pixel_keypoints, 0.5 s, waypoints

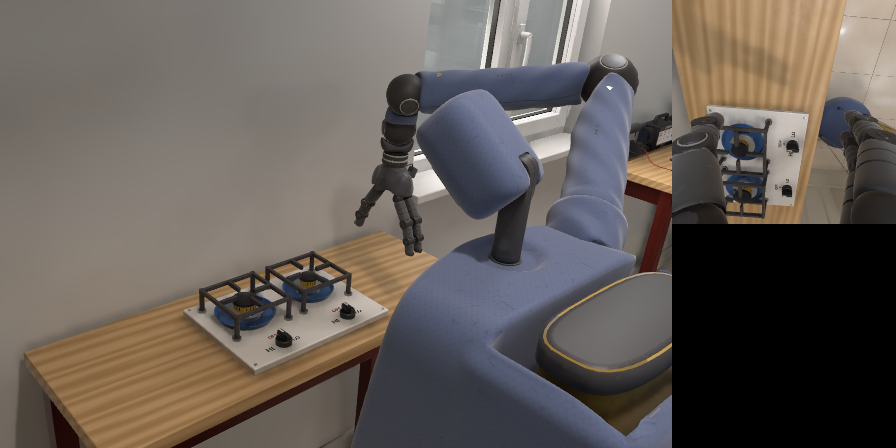R 122 20 1674, -8 91 41, 68 35 -65, 152, tips 0 -92 177, 15 90 178, -15 91 178. Base. Camera 871, 6 -91 -41

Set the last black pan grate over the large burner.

R589435521559483521610521522t500499500i500500500m500500500 B500500500
